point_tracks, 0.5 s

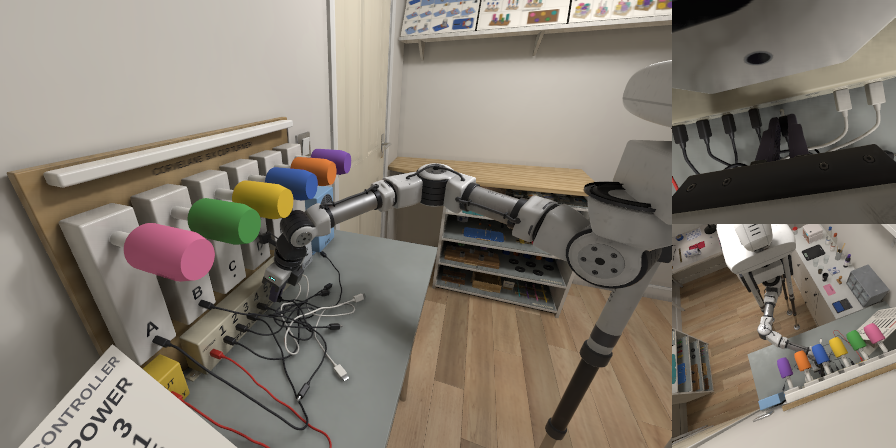R -157 184 787, -33 78 53, 40 -40 83, 12. Base. Camera 1391, -2 -90 -43
0: (285.8, 260.7, 0.723)
1: (271.4, 297.1, 0.774)
2: (278.3, 289.8, 0.800)
base: (0.000, 0.000, 0.000)

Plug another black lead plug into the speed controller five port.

0: (279.2, 259.9, 0.732)
1: (266.7, 294.6, 0.787)
2: (271.1, 290.1, 0.804)
